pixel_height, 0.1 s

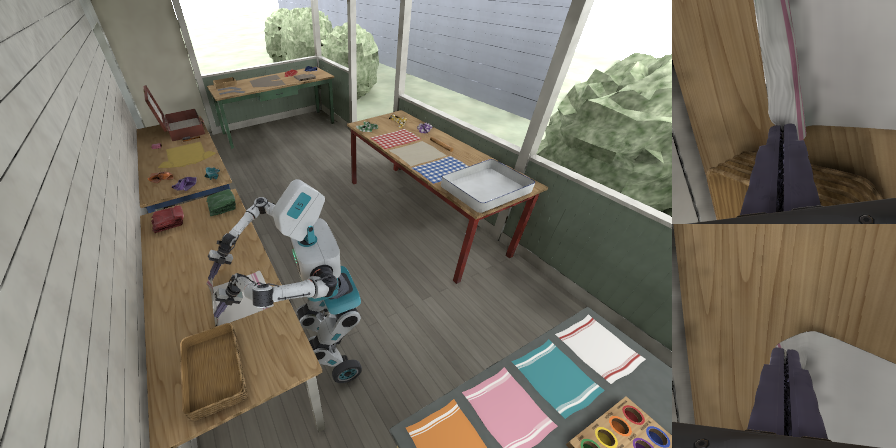R -801 1418 1264, -50 76 -42, 71 64 29, 2. L -692 1418 1010, -60 77 -20, 72 63 30, 2. Base. Camera 1506, -3 64 77, 100 5 0

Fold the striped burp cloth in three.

R215275086500499499498 L223311086499499499503 B500500500
